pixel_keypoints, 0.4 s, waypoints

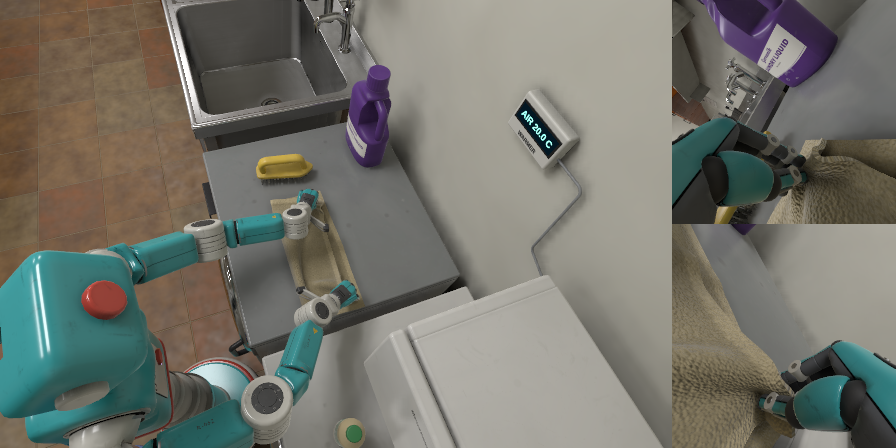R 23 166 907, 14 28 95, 71 -70 10, 0, tips 10 24 83, 15 33 83, 2 35 85, -8 28 81, -18 33 71. L -61 -59 1031, 3 11 99, -27 96 -10, 0, tips 9 -26 83, 15 -34 83, 4 -34 85, -8 -28 80, -17 -30 72. Camera 906, 8 -48 -87

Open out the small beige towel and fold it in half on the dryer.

R504592501505607501514596501t503526487i497485493m502488493r500500500l500500500 L471449512475474507478464508t504472485i498514493m499511494r500500500l500500500
